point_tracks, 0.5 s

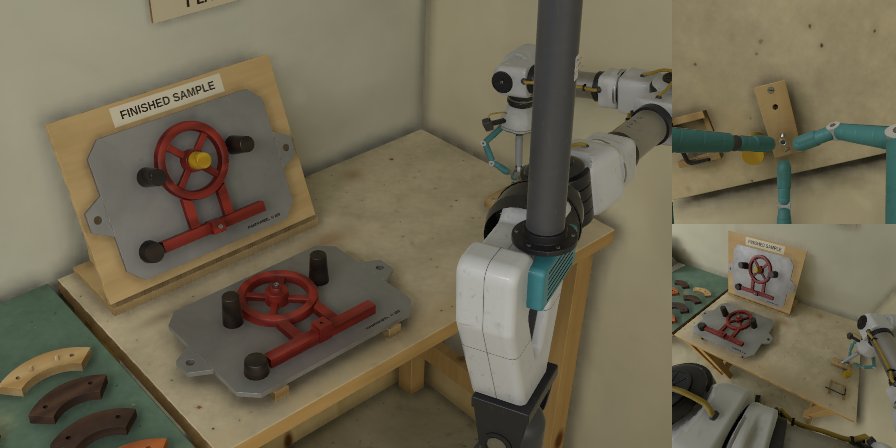R 402 -92 2118, 2 83 55, 10 -55 83, 22, tips 0 -17 167, 15 9 167, -15 9 167. Base. Camera 1141, -2 -83 -55
0: (516.4, 136.0, 2.052)
1: (512.3, 187.4, 2.101)
2: (511.2, 177.9, 2.135)
3: (0.000, -0.017, 0.167)
4: (0.015, 0.009, 0.167)
5: (-0.015, 0.009, 0.167)
base: (0.000, 0.000, 0.000)

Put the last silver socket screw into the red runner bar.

0: (515.7, 142.3, 2.060)
1: (511.6, 193.3, 2.109)
2: (510.6, 183.8, 2.144)
5: (-0.015, 0.010, 0.168)
